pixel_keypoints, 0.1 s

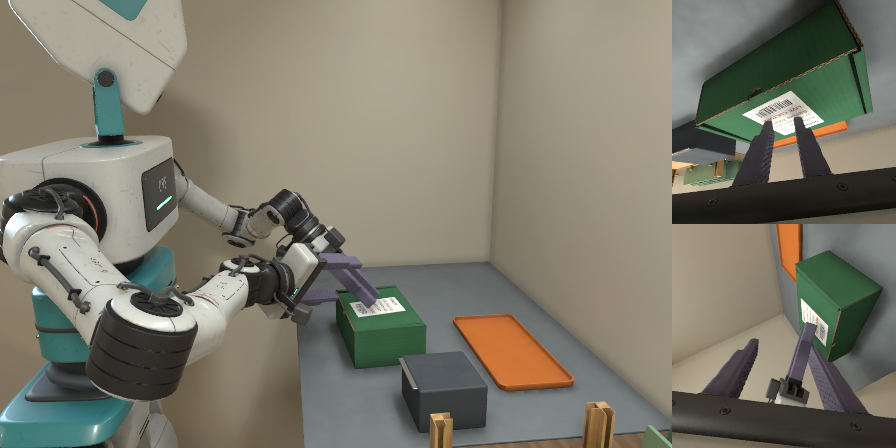R 11 101 1033, 60 5 80, -53 77 35, 70. L 72 152 1167, 69 72 -1, 27 -25 93, 28. Base. Camera 542, -2 -97 -25

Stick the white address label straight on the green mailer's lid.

R462584500518553500492607500 L488550499531606499525619499 B500500500
